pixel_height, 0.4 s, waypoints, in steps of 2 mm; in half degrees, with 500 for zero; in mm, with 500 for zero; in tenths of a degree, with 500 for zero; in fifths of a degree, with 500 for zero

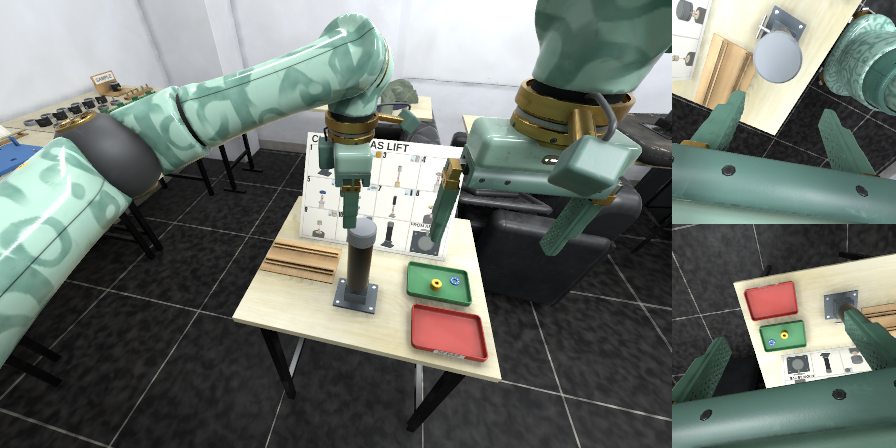R 175 212 212, 0 100 0, -99 0 16, 110. L 20 282 354, -1 100 -1, 4 -1 -100, 72. Base. Head 9 43. Camera 1362, 0 68 74, 100 0 0

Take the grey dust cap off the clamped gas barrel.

R493235575 L365209528500529499500 B500500500
